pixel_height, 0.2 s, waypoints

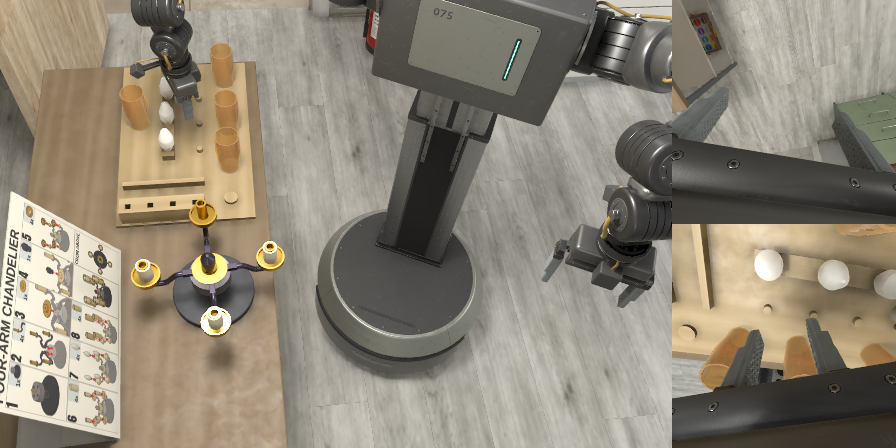R -275 1224 1072, 0 100 -1, -47 1 88, 46. L 448 925 479, 0 100 0, 94 0 -34, 110. Base. Camera 1369, 5 85 53, 100 -6 0

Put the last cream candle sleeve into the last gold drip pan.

R184091133501509500500 L585285444 B500500500
